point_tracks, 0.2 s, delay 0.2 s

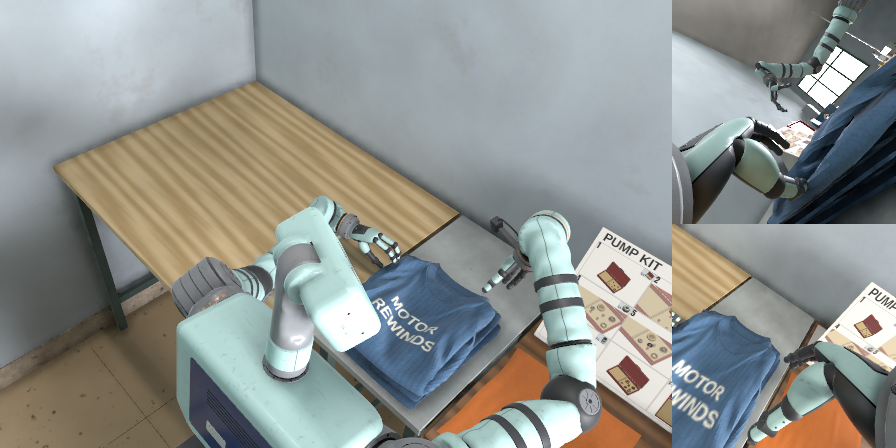R 329 124 1237, -53 68 50, 64 -6 76, 81, tips 13 -11 103, 18 89 104, 3 90 106. L 125 91 1484, 60 79 15, -57 28 78, 44, tips 13 -11 105, 18 -68 105, 3 -68 105. Base. Camera 1174, 5 -72 -69
0: (537.6, 244.9, 1.176)
1: (485.3, 287.7, 1.198)
2: (507.0, 280.7, 1.275)
3: (0.013, -0.011, 0.103)
4: (0.018, 0.089, 0.104)
5: (0.003, 0.090, 0.106)
10: (357.0, 221.6, 1.466)
11: (377.8, 263.3, 1.509)
12: (394.4, 257.2, 1.459)
13: (0.013, -0.011, 0.105)
14: (0.018, -0.068, 0.105)
15: (0.003, -0.068, 0.105)
base: (0.000, 0.000, 0.000)

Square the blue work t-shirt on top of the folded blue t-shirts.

0: (537.5, 244.8, 1.177)
1: (485.3, 287.6, 1.198)
2: (506.8, 280.7, 1.275)
3: (0.013, -0.010, 0.103)
4: (0.018, 0.088, 0.105)
10: (359.9, 224.5, 1.464)
11: (380.7, 266.2, 1.507)
12: (397.5, 260.2, 1.458)
14: (0.018, -0.068, 0.106)
